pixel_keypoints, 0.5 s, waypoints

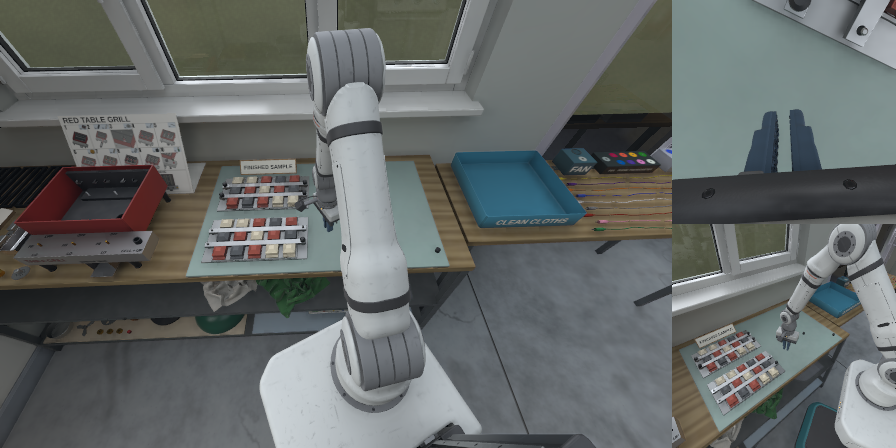R -26 7 906, -1 62 79, -52 -68 53, 10. Base. Head -27 52. Camera 793, 0 -62 -79

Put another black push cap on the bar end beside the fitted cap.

R553448556554488550540480549 B500500500
